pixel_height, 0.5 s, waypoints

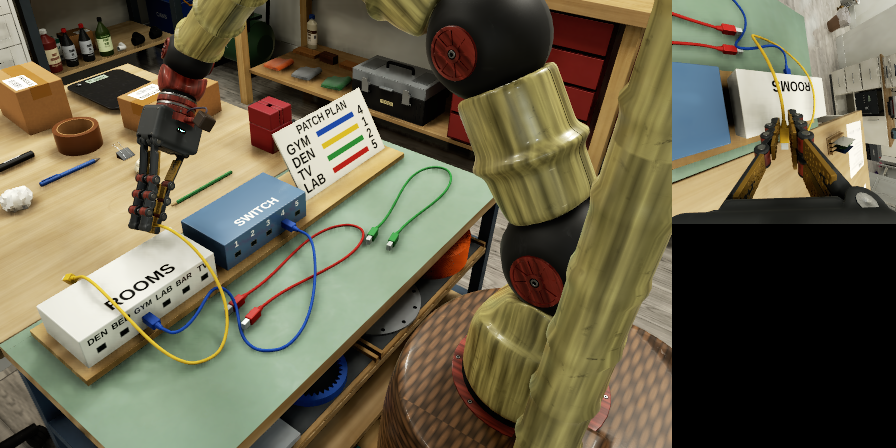R -297 557 748, -20 72 -67, -55 -65 -53, 13. Base. Camera 670, 0 60 80, 100 0 0

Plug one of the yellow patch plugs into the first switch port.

R226223117566441501487 B500500500
